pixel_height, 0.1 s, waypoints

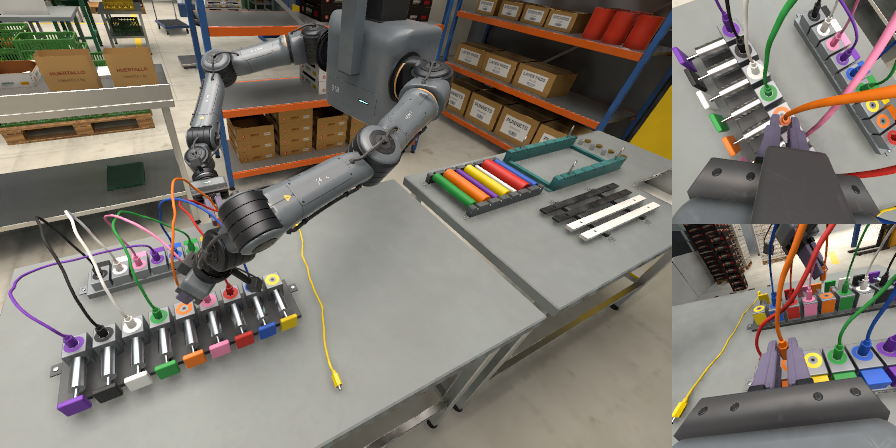R -276 567 656, 44 34 -83, -89 0 -46, 14. L -266 551 401, -56 82 13, 22 -1 97, 14. Base. Camera 678, 5 65 76, 100 -7 0

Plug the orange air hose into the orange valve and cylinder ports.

R219223105501500500486 L181292120499500499486 B500500500
